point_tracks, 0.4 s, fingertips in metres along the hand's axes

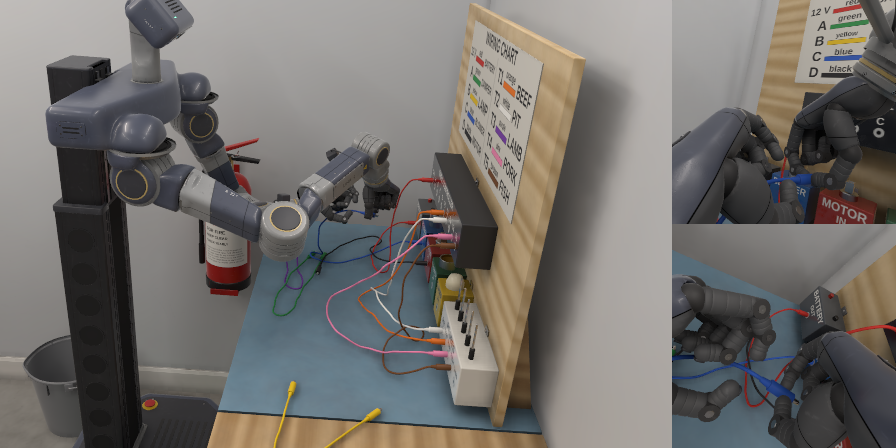R 91 -13 1557, -8 92 39, 41 -32 85, 0, tips 18 36 105, 20 56 107, 7 45 62, -10 43 56, -22 42 51. L 51 -38 1562, 92 38 0, -36 86 -37, 11, tips 18 -28 106, 18 -66 108, 6 -43 74, -10 -40 66, -22 -39 60. Base. Camera 786, 7 -91 -41
0: (376.6, 172.2, 1.511)
1: (369.9, 219.1, 1.549)
2: (372.8, 216.6, 1.566)
3 thumb: (0.018, 0.036, 0.105)
4 index: (0.020, 0.056, 0.107)
5 middle: (0.007, 0.045, 0.062)
6 ring: (-0.010, 0.043, 0.056)
7 little: (-0.022, 0.042, 0.051)
10: (311.3, 189.4, 1.561)
11: (353.3, 213.2, 1.556)
12: (357.6, 202.6, 1.568)
13 thumb: (0.018, -0.028, 0.106)
14 index: (0.018, -0.066, 0.108)
15 middle: (0.006, -0.043, 0.074)
16 ring: (-0.010, -0.040, 0.066)
17 little: (-0.022, -0.039, 0.060)
base: (0.000, 0.000, 0.000)

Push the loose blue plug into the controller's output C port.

0: (376.7, 172.3, 1.511)
1: (370.0, 219.2, 1.549)
2: (372.8, 216.6, 1.566)
3 thumb: (0.021, 0.050, 0.098)
4 index: (0.022, 0.042, 0.098)
5 middle: (0.007, 0.045, 0.063)
6 ring: (-0.010, 0.043, 0.055)
7 little: (-0.021, 0.042, 0.051)
10: (320.2, 194.9, 1.573)
11: (362.2, 217.8, 1.563)
12: (366.4, 207.4, 1.575)
14 index: (0.018, -0.066, 0.107)
17 little: (-0.021, -0.039, 0.060)
